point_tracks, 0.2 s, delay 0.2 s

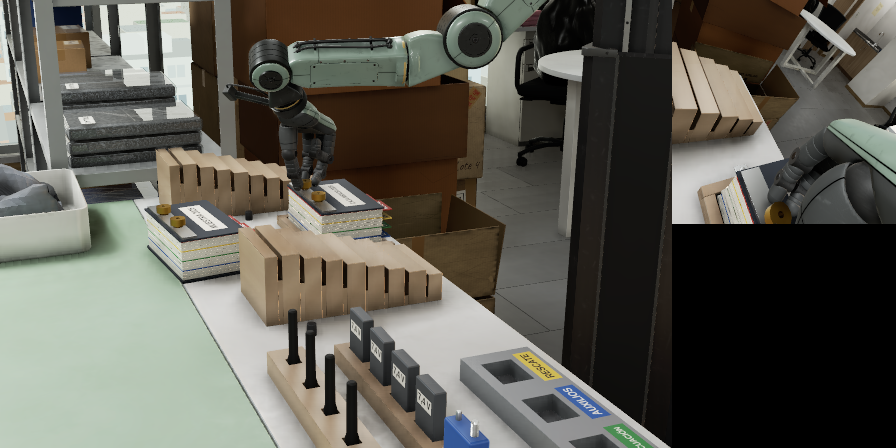R -60 -86 1794, 1 95 31, 54 -27 80, 19, tips 20 37 148, 31 74 150, 8 75 149, -13 51 68. Base. Camera 583, -1 -95 -31
0: (302.0, 114.6, 1.757)
1: (297.3, 179.8, 1.779)
2: (308.9, 175.1, 1.810)
3: (0.020, 0.037, 0.148)
4: (0.031, 0.074, 0.150)
5: (0.008, 0.075, 0.149)
6: (-0.013, 0.051, 0.068)
base: (0.000, 0.000, 0.000)

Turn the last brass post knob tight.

0: (302.2, 114.7, 1.756)
1: (300.0, 180.8, 1.772)
2: (306.7, 174.4, 1.815)
3: (0.020, 0.033, 0.148)
4: (0.030, 0.079, 0.150)
5: (0.008, 0.080, 0.149)
